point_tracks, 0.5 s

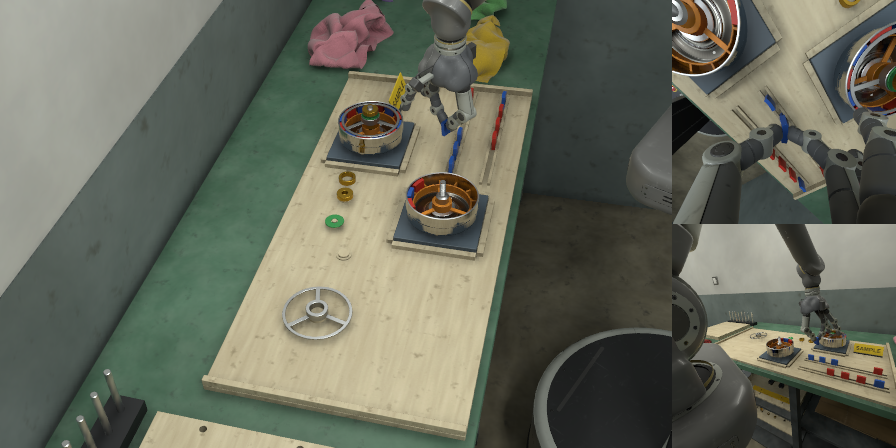R 227 -214 1769, 7 68 73, -62 -55 57, 2, tips 0 -13 175, 30 96 176, 0 12 178, -30 100 174. Camera 1174, -6 -74 -67
0: (448.3, 69.6, 1.681)
1: (450.6, 119.9, 1.763)
2: (443.1, 114.7, 1.775)
3: (0.000, -0.013, 0.175)
4: (0.030, 0.096, 0.176)
5: (0.000, 0.012, 0.178)
6: (-0.030, 0.100, 0.174)

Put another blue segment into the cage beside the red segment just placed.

0: (427.9, 104.3, 1.602)
1: (433.6, 155.5, 1.682)
2: (430.0, 149.1, 1.696)
3: (0.000, 0.009, 0.164)
5: (0.000, -0.023, 0.157)
6: (-0.030, 0.095, 0.176)
